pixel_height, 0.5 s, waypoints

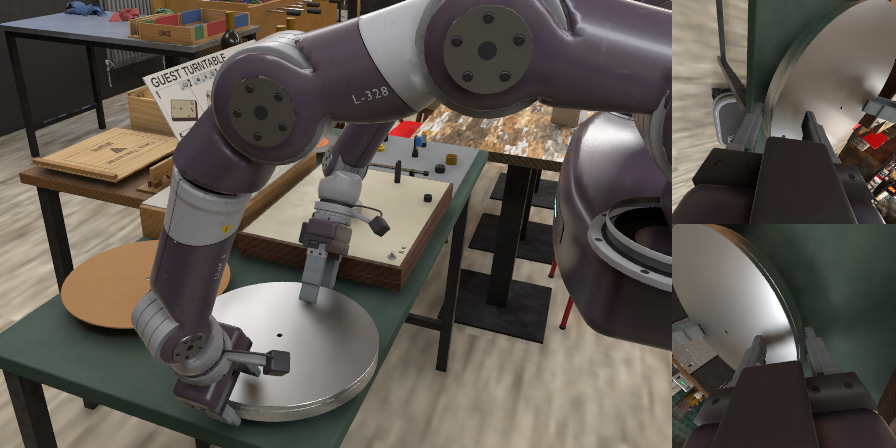R -20 568 850, -20 85 -49, 32 53 78, 56. L -115 566 613, 19 85 49, 31 -52 79, 57. Base. Camera 608, 1 46 89, 100 -2 0

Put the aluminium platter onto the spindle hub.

R313297039500500500499 L241386044500500500499 B500500500
